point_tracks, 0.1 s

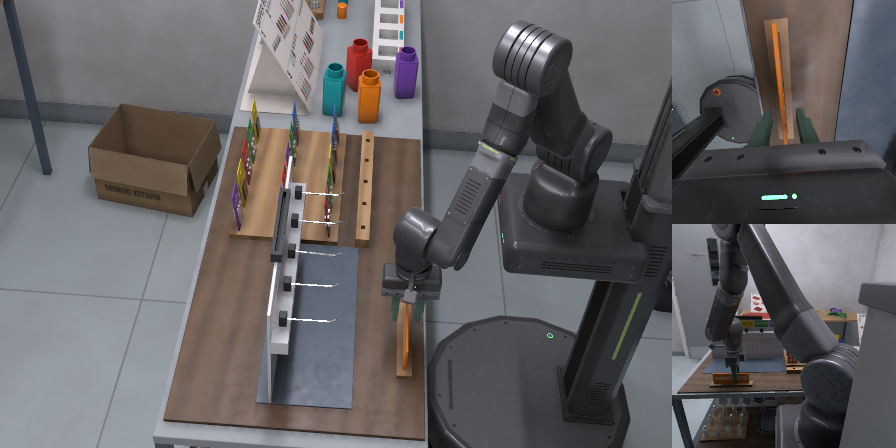R 139 179 1748, -5 73 68, -100 -7 1, 34. Base. Camera 1375, 4 -73 -68
0: (411.7, 271.5, 1.666)
1: (418.9, 314.4, 1.747)
2: (391.8, 312.4, 1.748)
base: (0.000, 0.000, 0.000)

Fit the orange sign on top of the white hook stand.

0: (411.7, 271.4, 1.666)
1: (410.4, 313.8, 1.747)
2: (400.3, 313.0, 1.748)
